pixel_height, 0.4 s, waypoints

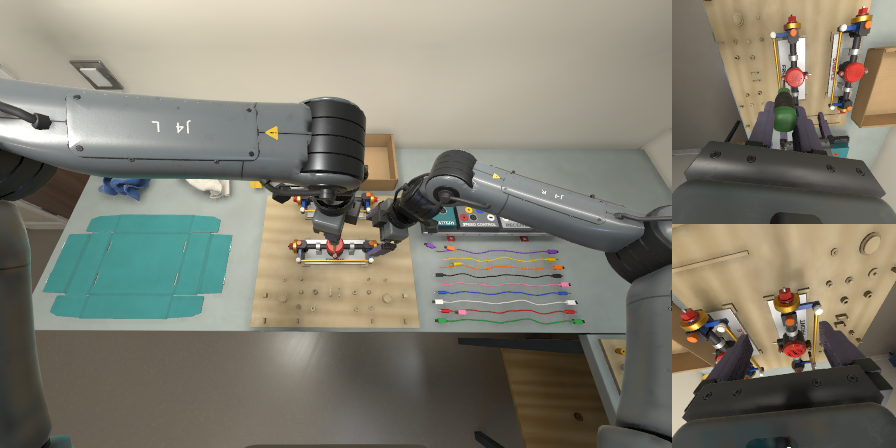R 102 628 247, -34 94 0, -1 0 -100, 94. L -3 485 205, 1 100 0, 28 0 96, 28. Base. Head 0 66. Camera 764, 0 91 41, 100 0 0

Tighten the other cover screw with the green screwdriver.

R372234135 L334228278500392500472 B500500500
